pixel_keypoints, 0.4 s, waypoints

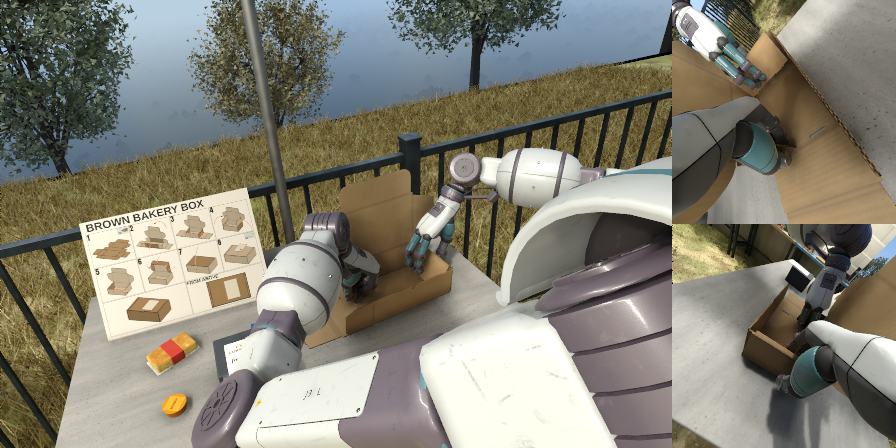R 269 95 1152, 12 86 50, -89 31 -32, 43, tips 23 52 152, 30 114 155, 6 118 154. L 43 181 1097, -21 77 60, -85 16 -50, 13, tips 21 -50 153, 31 -66 147, 2 -101 149. Base. Camera 722, -10 -86 -49

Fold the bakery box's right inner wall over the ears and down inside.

R593501504597555498590560509t502529487i499476499m500486499 L527565513512616513519614507t509485495i499515492m500488502 B500500500
